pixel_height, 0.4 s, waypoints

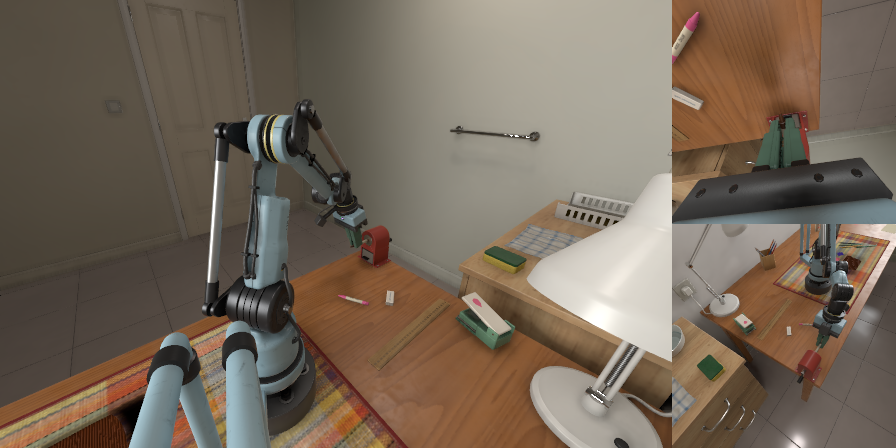R 62 405 740, 24 95 18, -62 1 79, 8. Camera 502, 0 42 91, 100 0 0

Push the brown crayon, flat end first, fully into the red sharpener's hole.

R360239097502500498492
